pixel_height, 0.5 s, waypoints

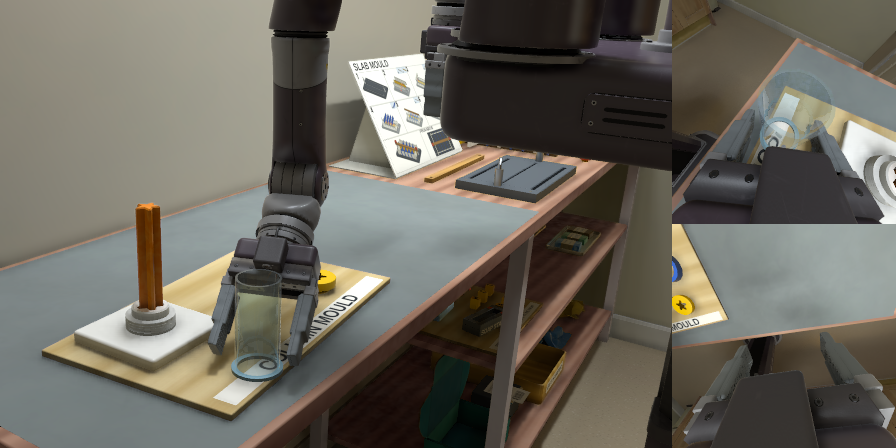R 184 165 1149, 0 100 0, 49 0 87, 94. L -70 371 700, -15 62 -77, -98 0 19, 77. Base. Camera 410, 1 31 95, 100 -5 0

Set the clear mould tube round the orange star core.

R445104245500500500500 L256344039500500500468 B500500500
